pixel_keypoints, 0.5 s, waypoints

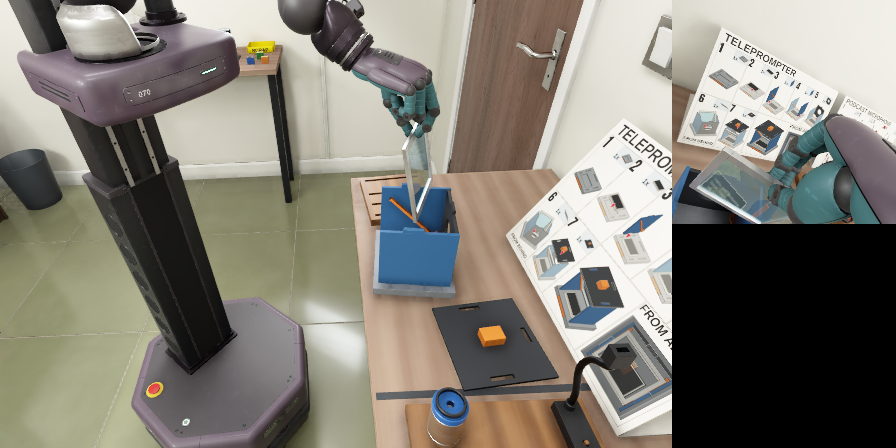R 122 -150 639, 27 77 57, 89 2 -45, 0, tips 15 39 124, 22 54 125, 9 54 125, -9 40 61, -20 38 54. Base. Camera 592, -4 -78 -63

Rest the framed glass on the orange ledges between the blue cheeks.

R535369638563454610574447613t504530486i498485493m496486492r500500500l500500500 B500500500
